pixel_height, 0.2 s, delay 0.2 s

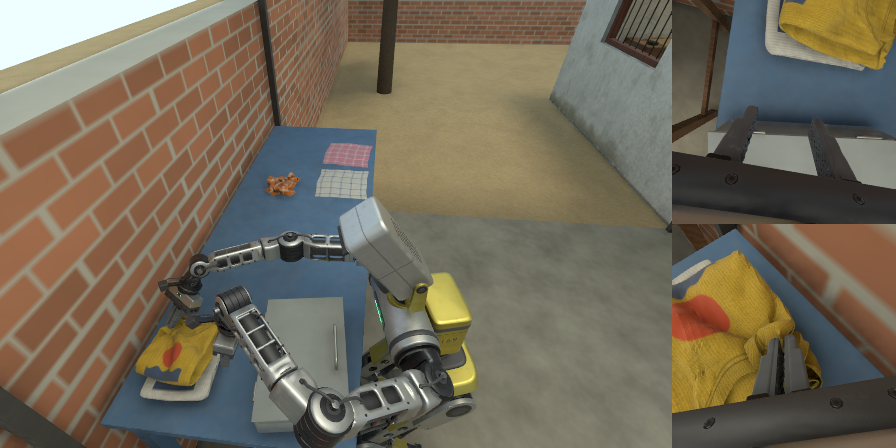R -532 932 625, -48 73 -49, -80 -13 59, 4. L -277 796 453, -25 97 3, 12 0 99, 54. Base. Camera 1013, -1 65 76, 100 1 0

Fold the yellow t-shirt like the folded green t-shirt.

R171321079502499501497 B500500500
